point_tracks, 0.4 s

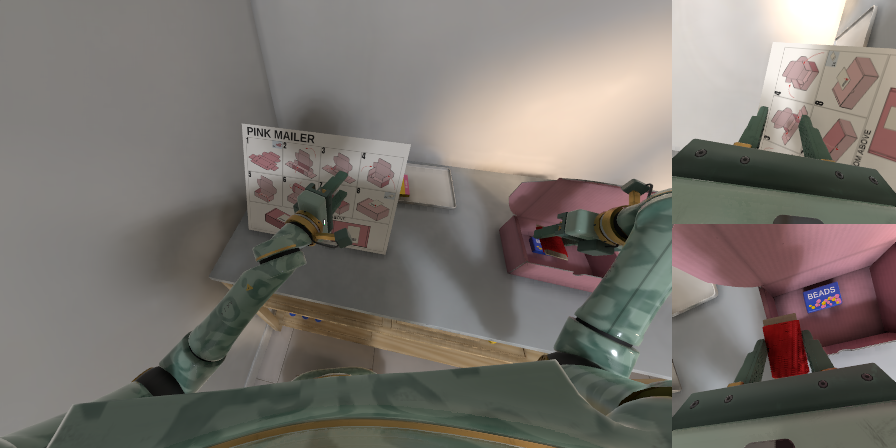R 507 32 523, 7 20 98, 95 29 -12, 49. L 11 -84 496, 51 -67 54, 1 63 77, 44. Base. Camera 1357, 0 -58 -81
0: (610.8, 227.4, 0.405)
1: (536.7, 232.3, 0.527)
2: (568.4, 241.0, 0.518)
10: (308.8, 221.3, 0.431)
11: (340.0, 195.8, 0.521)
12: (340.1, 173.6, 0.471)
base: (0.000, 0.000, 0.000)

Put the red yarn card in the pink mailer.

0: (625.7, 232.9, 0.404)
1: (547.4, 236.9, 0.524)
2: (576.5, 244.0, 0.519)
10: (309.0, 221.3, 0.431)
11: (340.1, 195.8, 0.521)
12: (340.3, 173.6, 0.471)
